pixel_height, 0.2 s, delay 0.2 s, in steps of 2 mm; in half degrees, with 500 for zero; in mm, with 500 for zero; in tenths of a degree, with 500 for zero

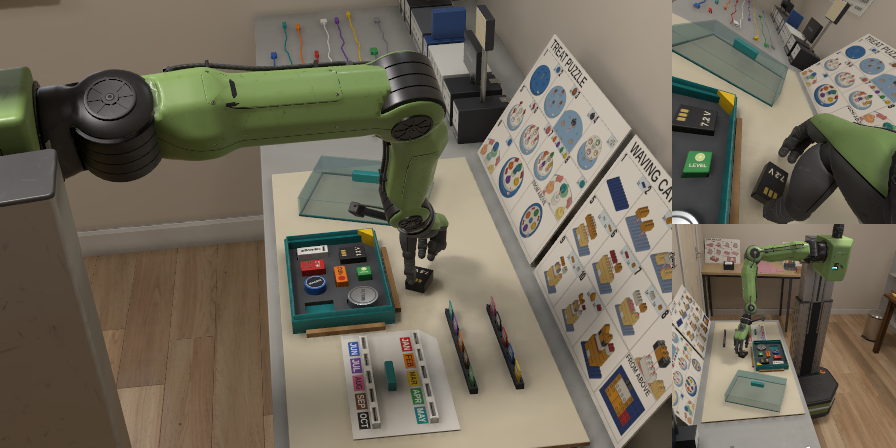R 98 917 1241, 0 100 0, 43 0 90, 57, tips 15 11 125, 24 83 126, 7 83 126, -10 40 66. Base. Camera 1789, -3 55 83, 100 5 0

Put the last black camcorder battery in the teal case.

R418264436500501500501t500500500i500501500m500500500r500500500 B500500500
